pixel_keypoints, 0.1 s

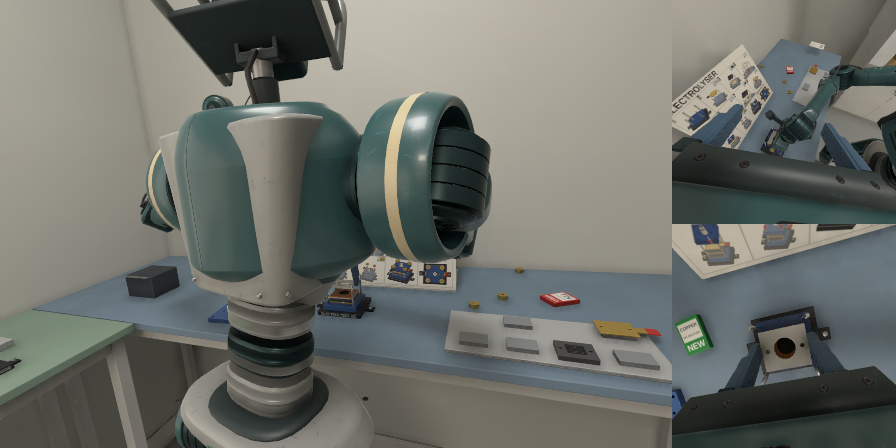R 20 152 935, 20 84 50, 93 0 -36, 63. L -101 -176 850, 87 48 10, -7 33 -94, 110. Base. Camera 419, -8 -98 -20

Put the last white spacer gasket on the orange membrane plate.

R498535503494587501520589504 B500500500
